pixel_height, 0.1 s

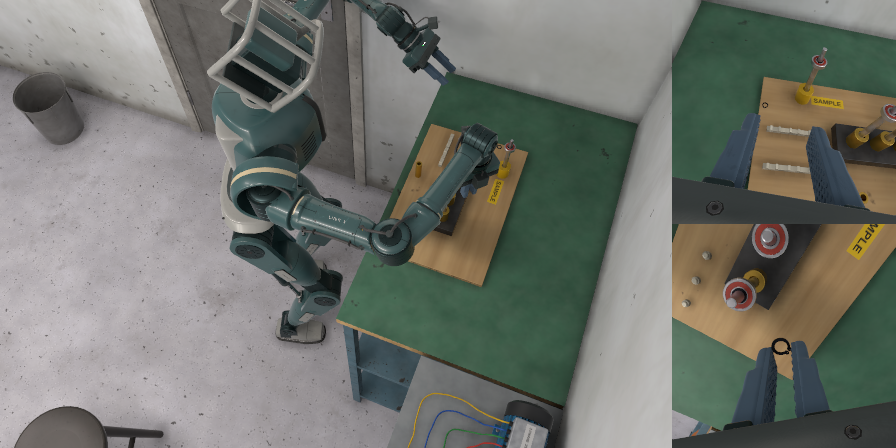R 249 1377 856, 0 100 1, 93 0 37, 14. L 220 1336 1200, 72 59 -37, -47 1 -88, 39. Base. Camera 1601, -5 87 49, 100 6 0

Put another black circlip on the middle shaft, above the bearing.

R462176232500500500498 L446073265
